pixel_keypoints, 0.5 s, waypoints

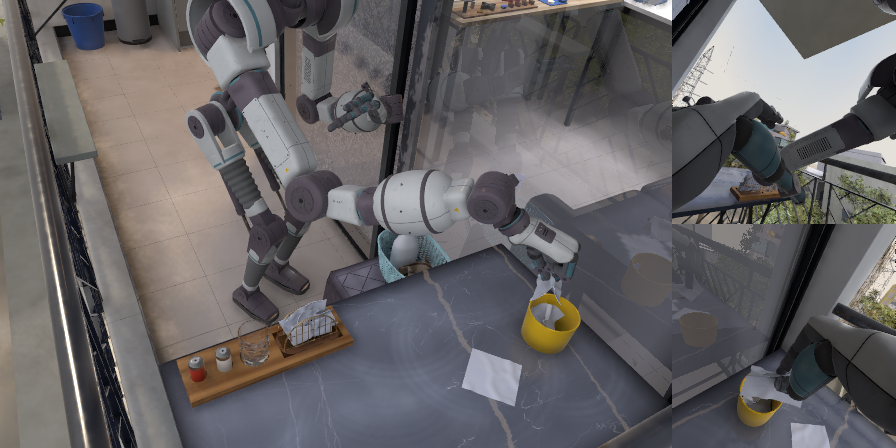R 476 114 1192, 28 70 66, 79 22 -57, 0, tips 21 39 153, 26 58 153, 9 56 78. L 15 -290 1511, -81 46 -36, -32 16 93, 119, tips 21 14 152, 30 -130 154, 6 -130 154. Base. Camera 1767, 5 -76 -65

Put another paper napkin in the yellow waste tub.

R714586556712626558720630559t501509498i501493497m500500500 L538317500t500500500i500500500m500500500 B500500500
